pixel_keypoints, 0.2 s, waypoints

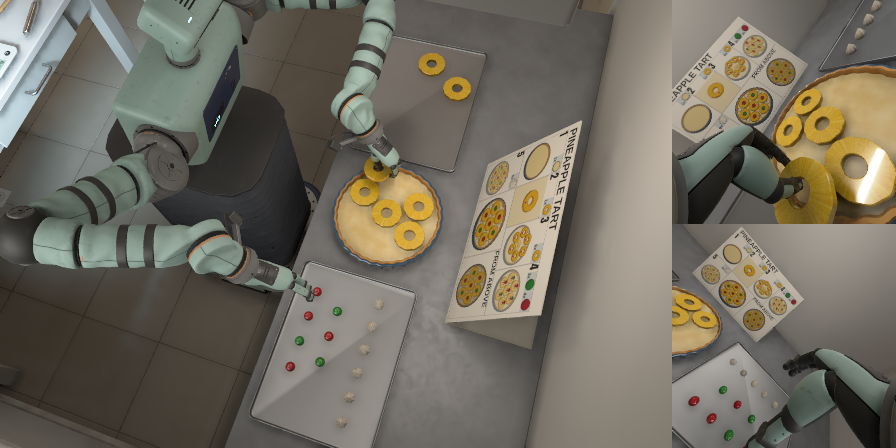R -96 118 1075, 9 39 92, 94 26 -20, 81, tips 13 -10 103, 20 89 104, 5 90 105. L 122 -126 1369, 9 38 92, -81 -51 29, 8, tips 13 -24 104, 13 -53 105, 5 -37 53. Base. Camera 1293, -9 -38 -92

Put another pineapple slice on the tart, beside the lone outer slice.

R436562500424581500473603500t500500500i500500500m500500500 L539412488536444488543451490t501489497i502512496m500500500 B500500500
